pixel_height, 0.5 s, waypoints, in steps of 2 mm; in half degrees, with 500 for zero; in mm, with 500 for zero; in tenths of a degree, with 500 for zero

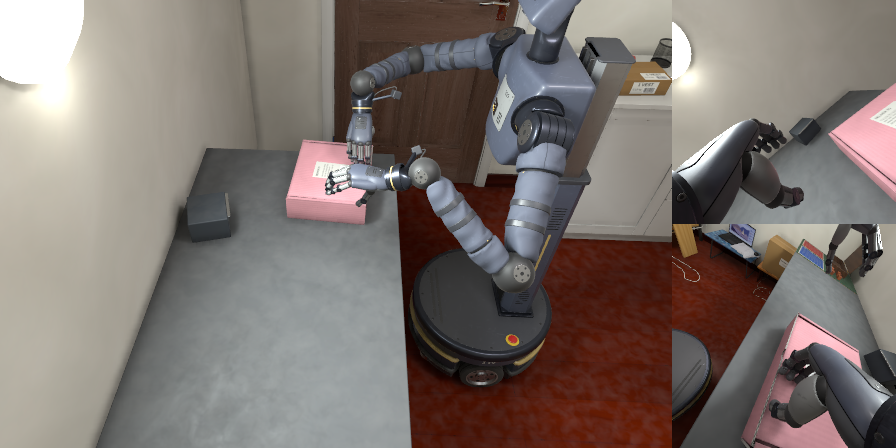R 108 985 1298, 13 99 7, -18 9 -98, 39, tips 15 20 124, 21 74 125, 4 73 124, -12 75 122, -28 77 109. L 32 872 993, -48 87 12, 84 50 -21, 69, tips 15 -4 124, 21 -89 125, 4 -89 125, -13 -89 122, -27 -92 108. Base. Camera 1879, 1 70 71, 100 -1 0

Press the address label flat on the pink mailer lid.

R374157443501499498504t500501500i500499500m500509504r499501500l501499500 L345193503500500500499t500500500i500500500m500500500r500500500l499500500 B500500500
